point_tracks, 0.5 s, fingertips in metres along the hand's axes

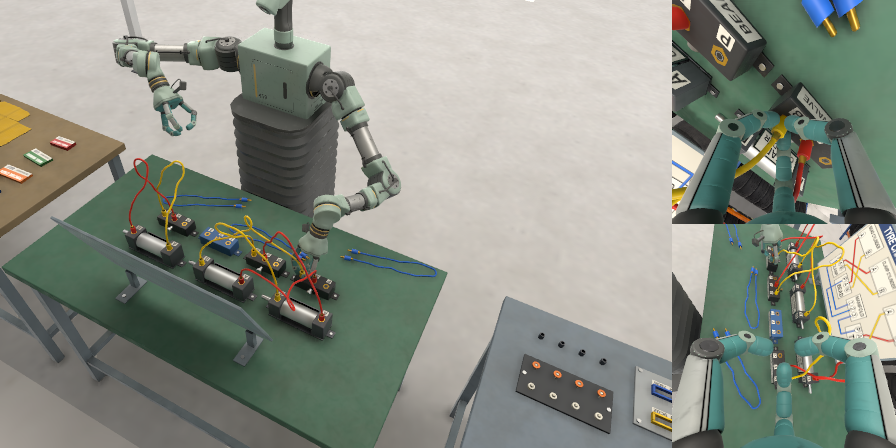R -489 -295 1492, 45 89 6, -78 42 -46, 27, tips 0 -22 133, 18 11 133, -18 11 133. L -105 156 1494, -33 84 42, 57 -18 80, 9, tips 0 9 142, 12 -7 146, -13 -8 146. Base. Camera 1234, 6 -70 -71
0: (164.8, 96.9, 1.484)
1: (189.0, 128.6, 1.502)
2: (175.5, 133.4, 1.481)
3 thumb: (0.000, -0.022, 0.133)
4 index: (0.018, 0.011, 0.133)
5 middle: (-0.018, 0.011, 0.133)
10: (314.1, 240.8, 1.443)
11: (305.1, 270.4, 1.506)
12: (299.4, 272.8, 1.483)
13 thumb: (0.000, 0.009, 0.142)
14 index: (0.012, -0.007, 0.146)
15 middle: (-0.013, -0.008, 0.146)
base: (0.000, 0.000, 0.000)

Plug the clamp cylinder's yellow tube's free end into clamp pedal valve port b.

0: (165.0, 96.8, 1.484)
1: (189.2, 128.4, 1.502)
2: (175.7, 133.2, 1.481)
3 thumb: (0.000, -0.021, 0.133)
10: (324.9, 222.0, 1.428)
11: (319.5, 251.1, 1.509)
12: (305.7, 256.4, 1.452)
13 thumb: (0.000, 0.039, 0.148)
14 index: (0.025, -0.015, 0.147)
15 middle: (-0.030, -0.017, 0.147)
